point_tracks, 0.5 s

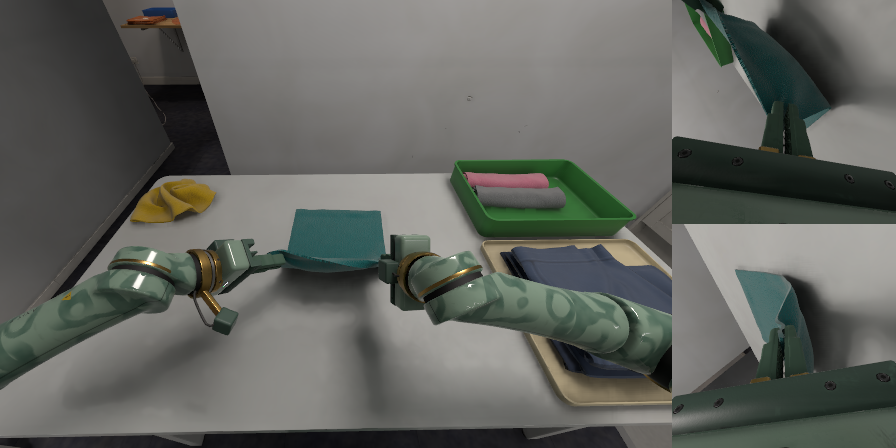R 99 72 507, -17 -1 99, 0 100 1, 4. L -112 70 492, 62 0 79, -67 51 53, 4. Base. Head 0 45. Camera 522, 0 -71 -71
0: (415.6, 272.5, 0.388)
1: (386.4, 254.2, 0.507)
2: (386.4, 266.8, 0.507)
10: (211.5, 270.0, 0.397)
11: (271.3, 263.5, 0.498)
12: (278.5, 257.9, 0.485)
base: (0.000, 0.000, 0.000)
head: (-0.002, 0.786)

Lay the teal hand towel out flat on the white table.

0: (417.7, 332.4, 0.380)
1: (387.3, 304.8, 0.499)
2: (387.4, 315.6, 0.498)
10: (212.5, 329.3, 0.390)
11: (270.4, 311.5, 0.495)
12: (279.7, 310.5, 0.480)
head: (0.000, 0.786)
